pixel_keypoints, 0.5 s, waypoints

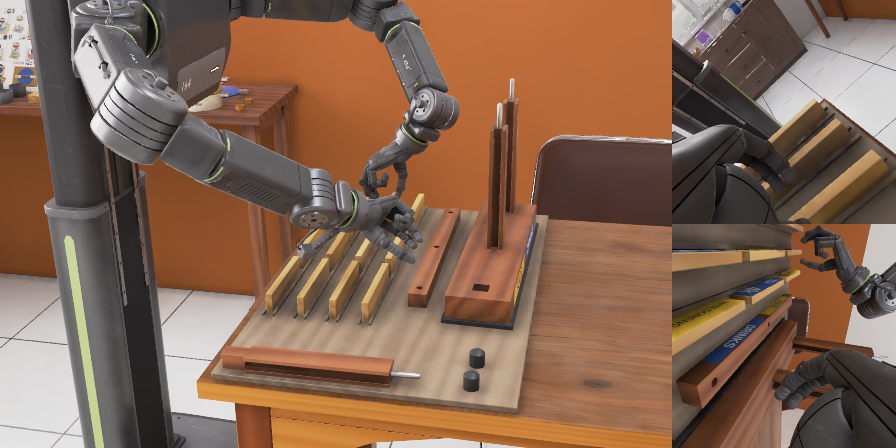R 116 38 1471, 79 60 11, 20 -42 88, 47, tips 13 10 104, 20 69 105, 5 69 105, -8 34 56, -18 33 50. L 96 -57 1837, 4 92 38, 97 6 -25, 30, tips 13 -18 104, 20 -60 105, 5 -61 105, -8 -34 56, -18 -33 50. Base. Camera 1479, -3 -93 -38

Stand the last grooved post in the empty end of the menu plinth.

R478521395495651418506612423t500499500i500500499r500500500l500500499 L547365500562455500535453500t500500500i500500499m500500500r500500500l500500500 B500500500
